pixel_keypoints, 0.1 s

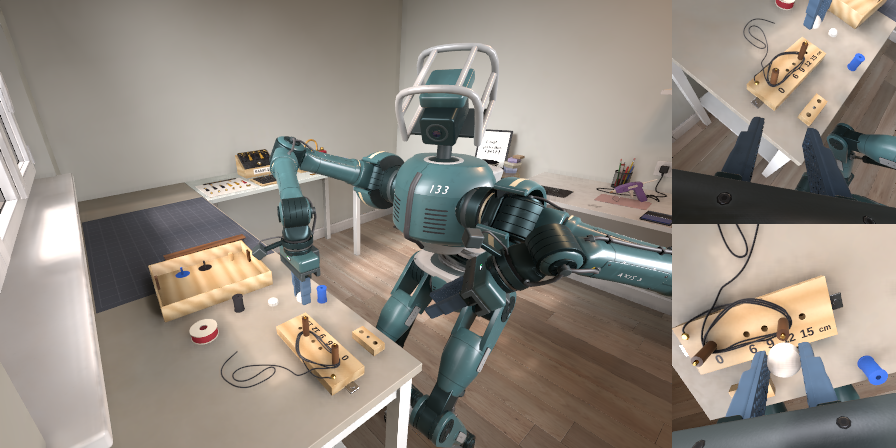R -79 166 789, 3 92 40, -53 -32 79, 28. L 181 143 608, -66 50 56, 41 -38 83, 38. Base. Camera 604, -3 -92 -39

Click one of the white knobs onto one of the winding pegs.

R462542503468612517464606489 L659575500 B500500500
